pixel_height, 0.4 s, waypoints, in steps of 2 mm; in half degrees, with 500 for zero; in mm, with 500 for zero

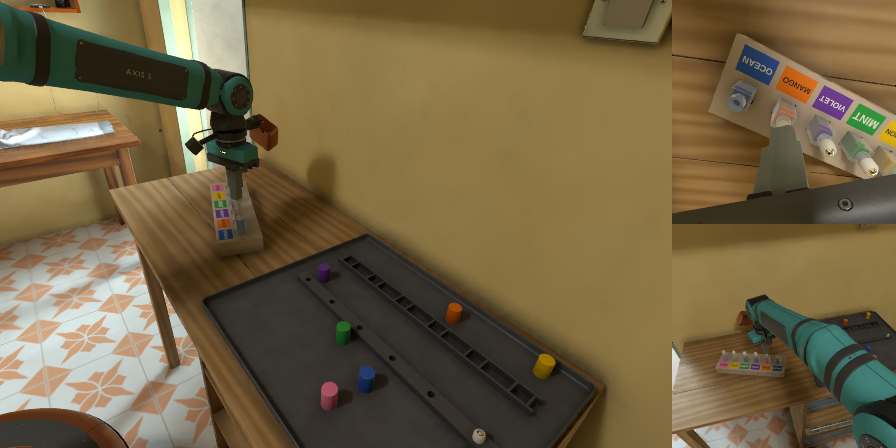R -211 396 781, 0 100 0, -85 0 52, 0. Camera 1278, 2 51 86, 100 -5 0

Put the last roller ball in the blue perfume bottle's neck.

R247185463500500500500
